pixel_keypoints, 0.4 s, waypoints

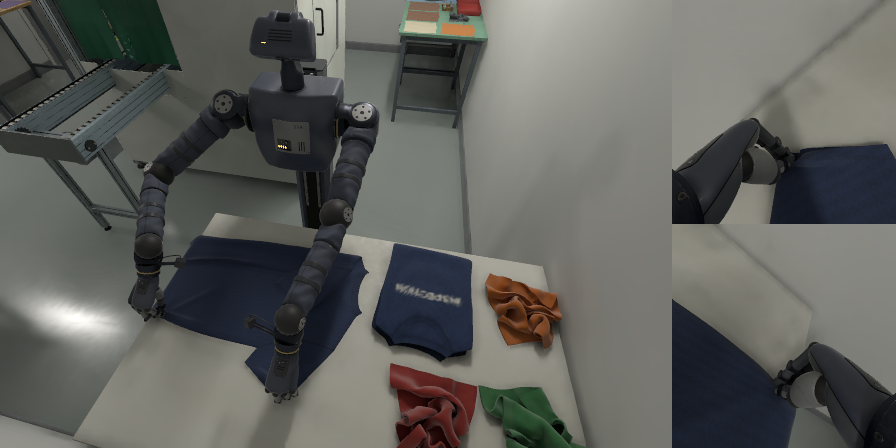R -541 270 994, 1 66 75, -23 73 -64, 0, tips 15 42 125, 22 53 126, 3 50 125, -13 47 122, -28 49 109. L -146 430 851, 1 66 75, 22 -74 64, 0, tips 13 -47 123, 22 -51 126, 5 -52 124, -13 -47 122, -28 -49 109. Base. Camera 1767, -1 -66 -75

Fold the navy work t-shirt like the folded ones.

R309593501327620498324629497t505536482i497479491m502491495r500500500l500500500 L439695501447713499444729492t506472484i497521490m500506497r500500500l500500500 B500500500
